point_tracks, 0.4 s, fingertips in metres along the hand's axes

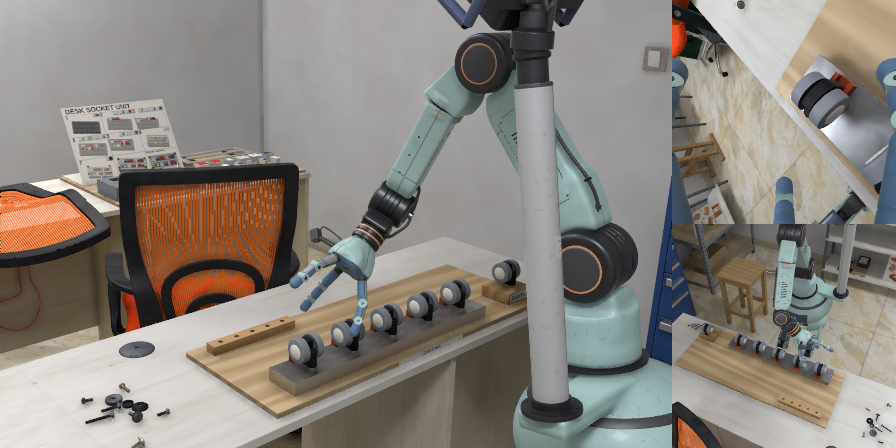R -32 155 1464, -57 78 -27, 48 58 65, 142, tips 0 -84 146, 72 41 147, -71 41 146. Base. Camera 748, 2 -95 -30
0: (353.9, 255.2, 1.496)
1: (296.0, 282.4, 1.411)
2: (338.7, 326.5, 1.517)
3 thumb: (0.000, -0.084, 0.146)
4 index: (0.072, 0.041, 0.147)
5 middle: (-0.071, 0.041, 0.146)
base: (0.000, 0.000, 0.000)

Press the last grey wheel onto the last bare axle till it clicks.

0: (371.8, 216.8, 1.431)
1: (321.0, 270.2, 1.373)
2: (378.3, 285.9, 1.488)
3 thumb: (0.000, -0.082, 0.147)
4 index: (0.071, 0.041, 0.147)
